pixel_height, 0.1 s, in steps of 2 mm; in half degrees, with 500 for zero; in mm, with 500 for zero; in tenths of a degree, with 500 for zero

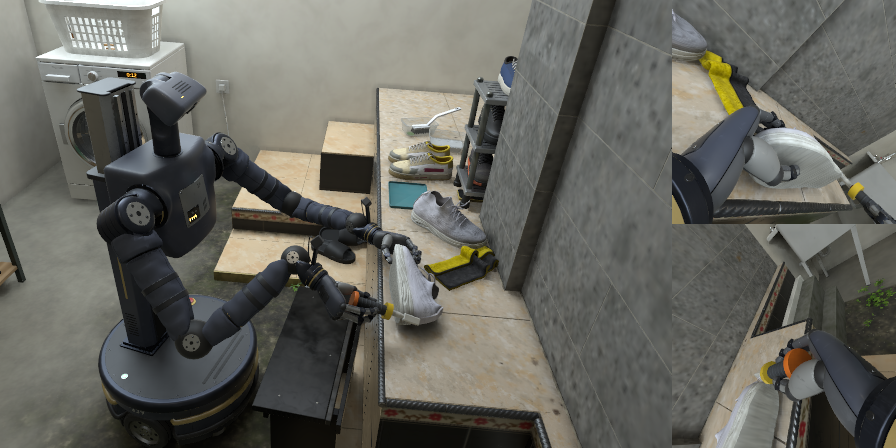R 133 799 920, 96 27 7, 1 21 -98, 17, tips 15 31 124, 24 64 126, 6 63 125, -10 43 56, -22 42 51. L 239 822 1152, 10 8 -99, -99 3 -10, 53, tips 14 -12 124, 21 -78 125, 5 -82 125, -12 -79 122, -27 -77 109. Base. Camera 1564, 3 53 85, 100 -6 0

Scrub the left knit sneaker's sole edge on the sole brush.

R372303384494499500485t501511497i498488496m500493497r500499500l500500501 L402259370500500500485t500464491i499521496m501511497r501506499l500500500 B500500500
